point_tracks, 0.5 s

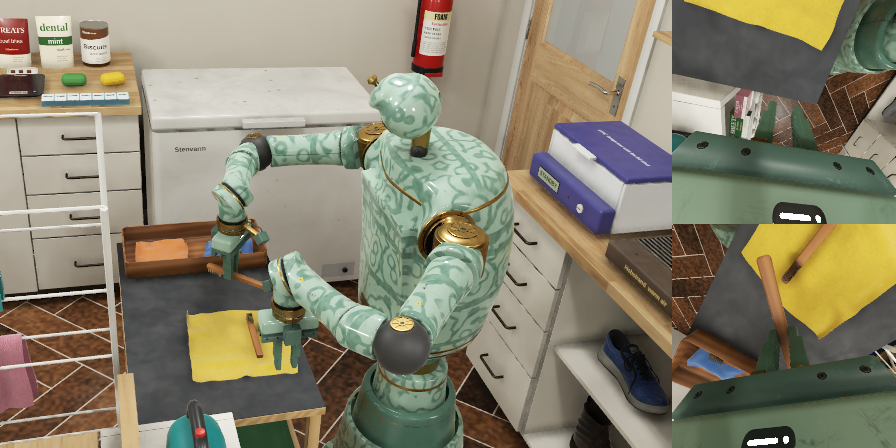R -245 112 1803, -10 84 54, -34 48 -81, 14. L -100 275 1545, -8 86 51, 96 -8 28, 22. Base. Camera 1132, 8 -86 -50
0: (231.0, 228.0, 1.739)
1: (233.0, 267.0, 1.817)
2: (226.5, 274.7, 1.790)
10: (287.7, 312.5, 1.484)
11: (295.0, 359.3, 1.551)
12: (274.6, 361.9, 1.539)
base: (0.000, 0.000, 0.000)

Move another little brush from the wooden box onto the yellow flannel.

0: (238.8, 240.6, 1.711)
1: (237.3, 280.9, 1.785)
2: (236.6, 286.2, 1.768)
10: (287.7, 312.7, 1.484)
11: (295.0, 359.4, 1.551)
12: (274.6, 362.0, 1.539)
